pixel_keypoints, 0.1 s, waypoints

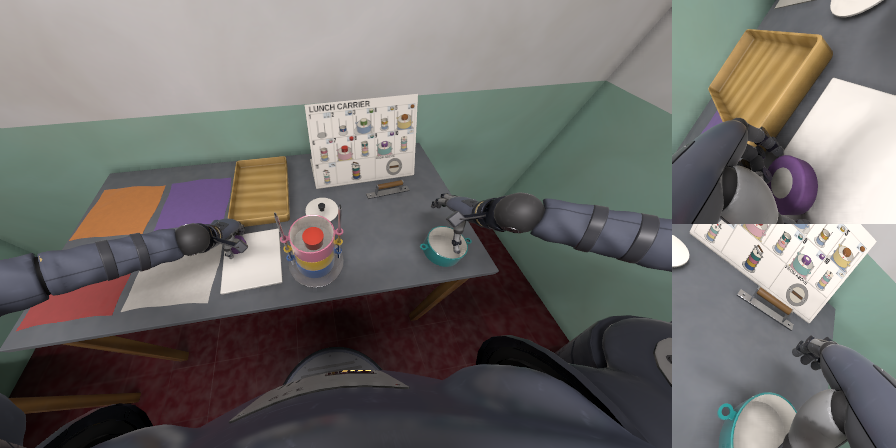R 305 9 629, 0 58 82, -13 -81 57, 96, tips 17 -29 114, 21 122 113, 4 121 115, -13 121 112, -28 117 93. L -323 63 728, -13 56 82, -14 80 -58, 50, tips 15 -3 124, 15 -91 125, 6 -43 74, -10 -40 66, -21 -40 59. Base. Head -9 54. Camera 658, 0 -58 -81

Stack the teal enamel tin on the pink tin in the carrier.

R629465520618533517601483516t498498498i500501499m500503499r500503498l500503496 L391496499395544495405512503t500500500i500500500m500500500r500500500l500500500 B500500501 E500499
